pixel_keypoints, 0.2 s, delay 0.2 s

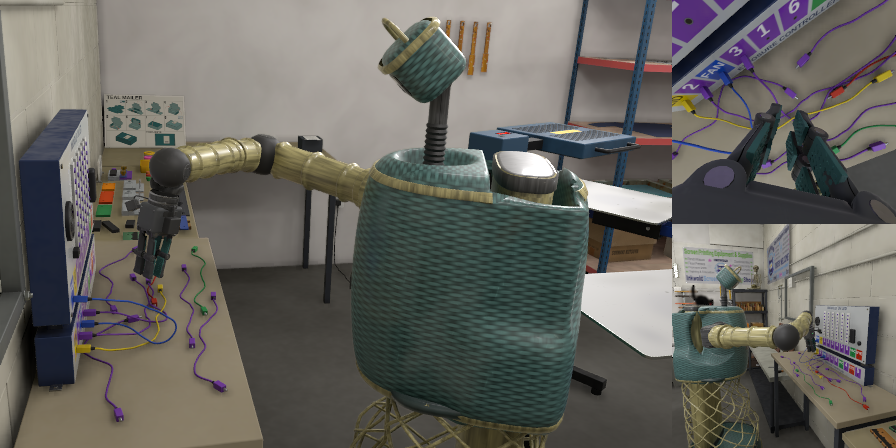R -416 97 1490, -25 95 19, 51 -4 86, 19. Base. Camera 694, 5 -95 -30

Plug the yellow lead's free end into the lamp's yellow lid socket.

R327500567316569581331568571 B500500500
